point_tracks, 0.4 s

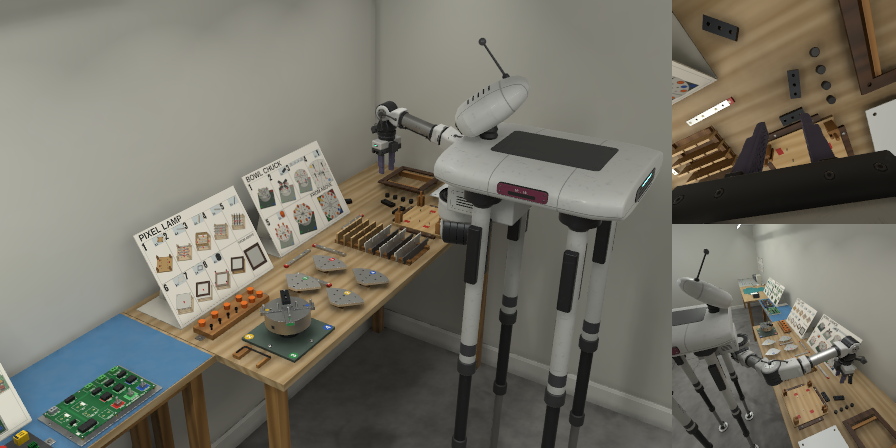R 190 -208 2742, 2 90 43, 74 -31 60, 41. Base. Camera 2063, -2 -89 -45
0: (385.7, 137.4, 2.690)
1: (379.8, 169.9, 2.724)
2: (391.0, 165.7, 2.760)
base: (0.000, 0.000, 0.000)

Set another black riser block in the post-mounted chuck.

0: (387.4, 154.8, 2.747)
1: (381.3, 186.1, 2.784)
2: (393.2, 182.0, 2.816)
